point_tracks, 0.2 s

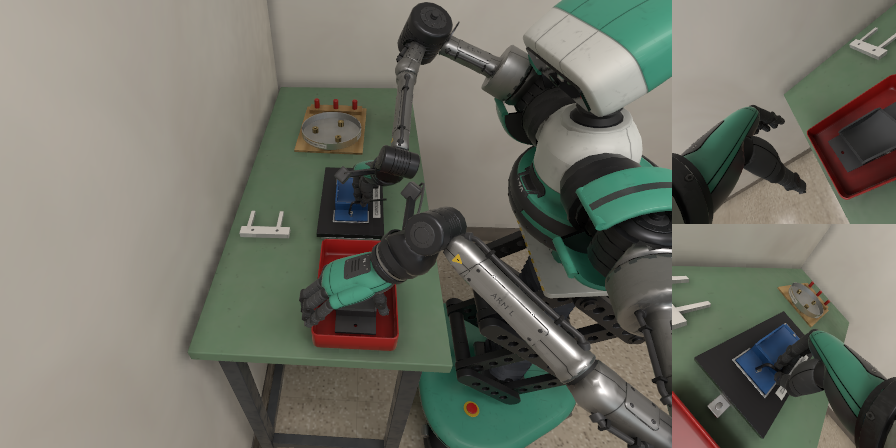R 63 -58 936, -4 66 75, -29 -72 63, 0, tips 15 38 124, 23 53 126, 7 54 125, -10 43 56, -22 42 51. L 18 130 616, 2 71 70, 100 5 -7, 96, tips 15 10 124, 21 -102 125, 4 -104 125, -12 -104 121, -28 -102 104. Base. Camera 695, -2 -71 -71
0: (366.3, 159.2, 0.846)
1: (362.8, 201.6, 0.929)
2: (360.0, 195.9, 0.942)
3: (0.015, 0.038, 0.124)
4: (0.023, 0.053, 0.126)
5: (0.007, 0.054, 0.125)
6: (-0.010, 0.043, 0.056)
7: (-0.022, 0.042, 0.051)
10: (346.8, 256.1, 0.531)
11: (383.5, 308.1, 0.612)
12: (309.8, 303.7, 0.620)
13: (0.015, 0.010, 0.124)
14: (0.021, -0.102, 0.125)
15: (0.004, -0.104, 0.125)
16: (-0.012, -0.104, 0.121)
17: (-0.028, -0.102, 0.104)
base: (0.000, 0.000, 0.000)

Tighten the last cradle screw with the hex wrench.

0: (365.9, 159.7, 0.844)
1: (362.8, 202.0, 0.928)
2: (360.6, 196.2, 0.940)
3: (0.018, 0.054, 0.118)
4: (0.022, 0.045, 0.123)
5: (0.006, 0.045, 0.120)
7: (-0.022, 0.042, 0.052)
10: (346.6, 255.3, 0.531)
11: (383.2, 307.4, 0.612)
12: (309.5, 302.9, 0.620)
13: (0.015, 0.011, 0.124)
14: (0.021, -0.103, 0.126)
15: (0.004, -0.103, 0.126)
17: (-0.028, -0.103, 0.103)
